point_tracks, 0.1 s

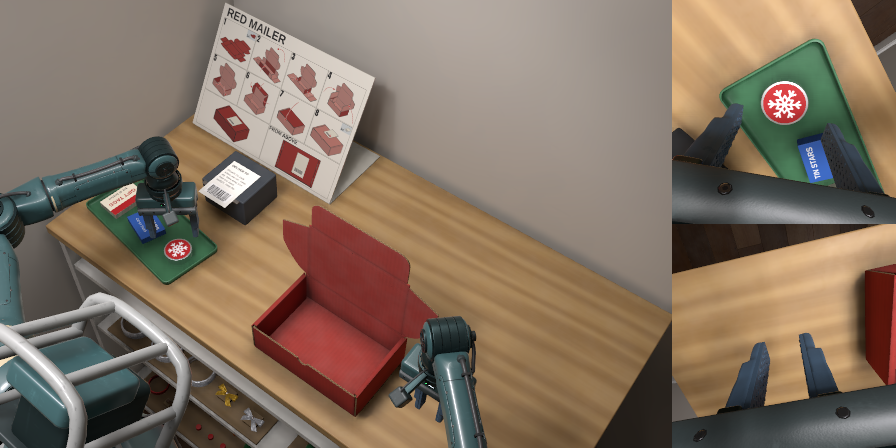R 156 302 1343, -2 65 76, -80 -46 38, 29. L -327 13 1649, -1 64 77, -100 2 -4, 74. Base. Camera 2141, 1 -64 -76
0: (438.2, 369.0, 1.252)
1: (442.8, 414.7, 1.334)
2: (417.5, 398.4, 1.352)
10: (164.4, 189.4, 1.557)
11: (149.6, 230.0, 1.647)
12: (196.6, 228.9, 1.650)
base: (0.000, 0.000, 0.000)

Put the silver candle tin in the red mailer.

0: (438.2, 369.0, 1.252)
1: (442.7, 414.7, 1.334)
2: (417.4, 398.3, 1.352)
10: (165.9, 196.5, 1.575)
11: (151.9, 236.3, 1.665)
12: (196.9, 235.3, 1.668)
base: (0.000, 0.000, 0.001)
